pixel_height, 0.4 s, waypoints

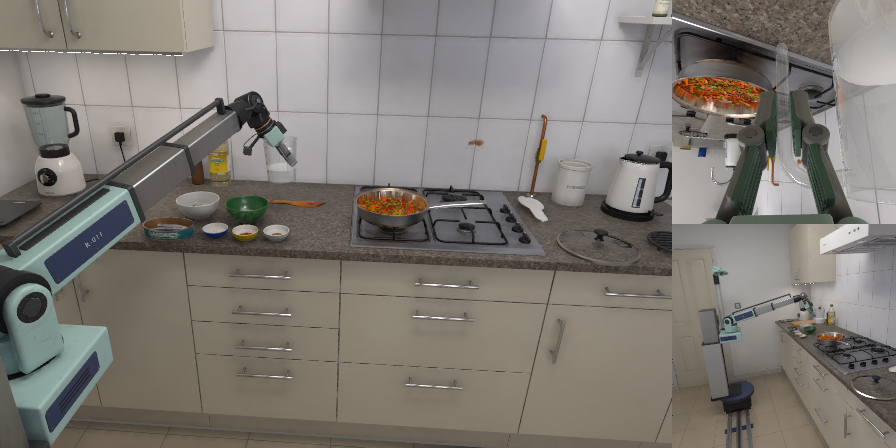R -139 463 1555, 54 82 22, -43 4 90, 9. Base. Camera 692, 1 41 91, 100 -2 0

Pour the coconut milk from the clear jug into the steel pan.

R323161238499493500491 B500501500
